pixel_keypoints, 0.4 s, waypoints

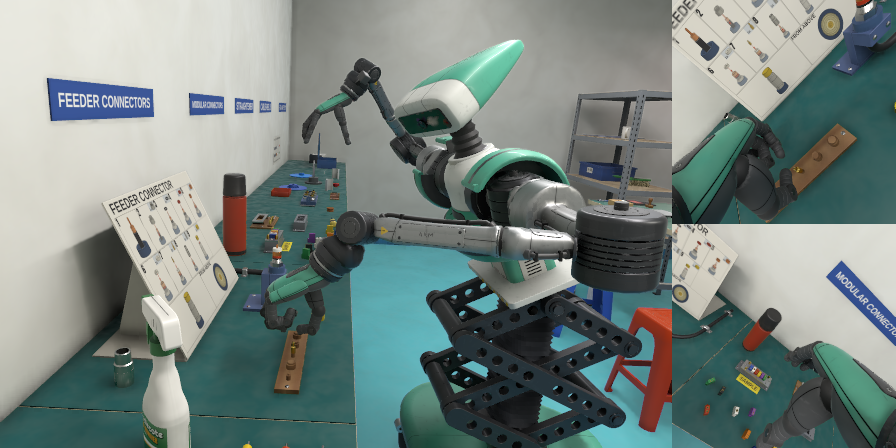R -25 -238 1328, -4 97 23, -100 -3 -6, 96, tips 15 -12 123, 21 106 124, 4 106 125, -13 107 122, -28 104 102. L -73 183 767, -5 97 22, 98 9 -19, 6, tips 17 -32 106, 18 -62 108, 6 -44 75, -10 -40 66, -21 -39 60. Camera 1075, 5 -97 -24

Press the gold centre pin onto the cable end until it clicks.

R492309500 L457584509463687508445684509t500500500i500500500m500500500r500500500l500500500
